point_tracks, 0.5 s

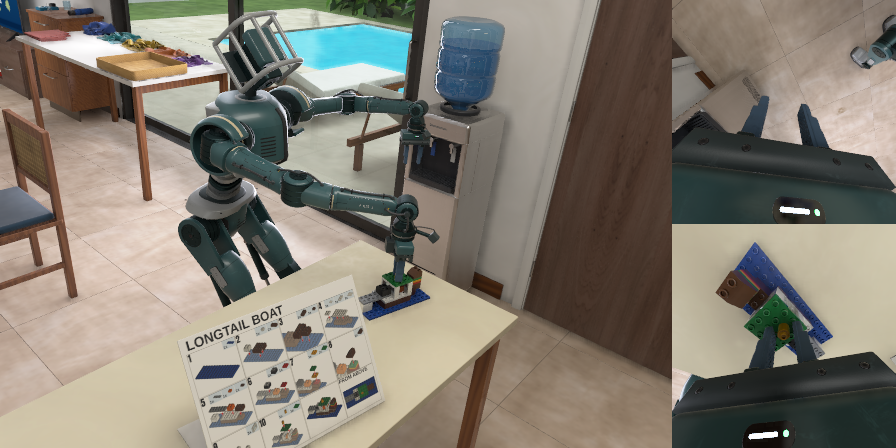R 176 142 1646, -7 89 46, 6 46 -88, 25. L 301 -252 2289, -6 88 46, -99 0 -14, 41. Base. Camera 967, 6 -89 -46
0: (401.8, 236.1, 1.591)
1: (395.6, 268.8, 1.666)
2: (398.1, 277.4, 1.626)
10: (414.9, 130.4, 2.233)
11: (403.4, 159.3, 2.285)
12: (418.5, 159.5, 2.293)
base: (0.000, 0.000, 0.000)

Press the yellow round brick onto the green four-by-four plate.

0: (399.1, 213.2, 1.565)
1: (391.8, 243.6, 1.659)
2: (396.5, 259.7, 1.581)
10: (414.9, 130.4, 2.233)
11: (403.4, 159.4, 2.285)
12: (418.5, 159.6, 2.293)
